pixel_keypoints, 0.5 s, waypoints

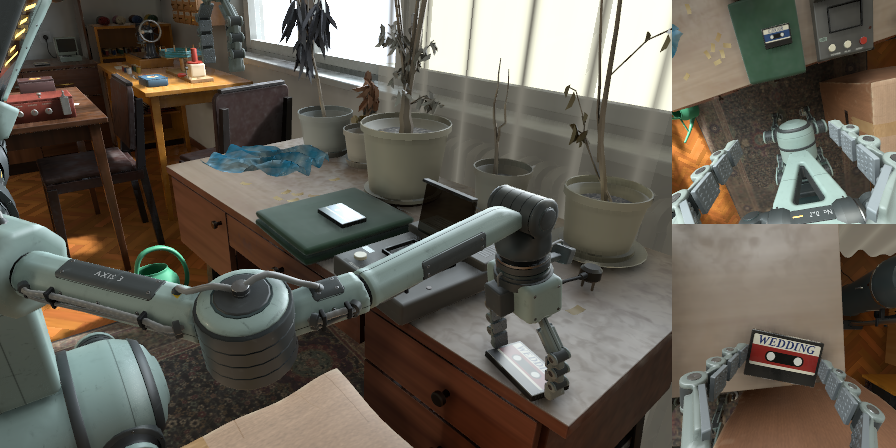R 262 195 705, 19 86 48, 36 39 -85, 99. L -195 -269 869, 1 91 42, 54 35 -77, 116. Camera 492, -1 -91 -42

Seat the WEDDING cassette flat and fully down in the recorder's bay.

R685559486660633485716705489 L379152500
